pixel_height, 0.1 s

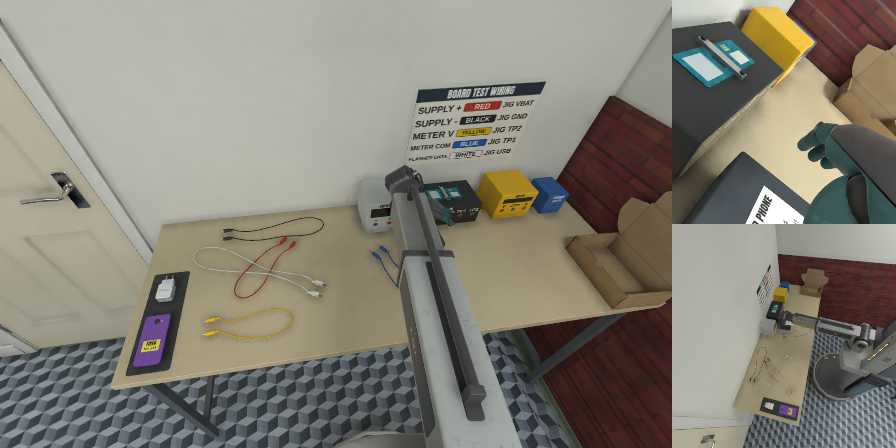R 282 731 706, 0 100 -1, 98 0 18, 93, tips 15 -29 110, 21 122 106, 4 124 110, -12 125 107, -30 119 84. Base. Head 0 46. Camera 849, 0 72 69, 100 0 0

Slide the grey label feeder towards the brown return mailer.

R422228094t500499499i500500501m500500500r500500501l500500500 B500500500 E499500
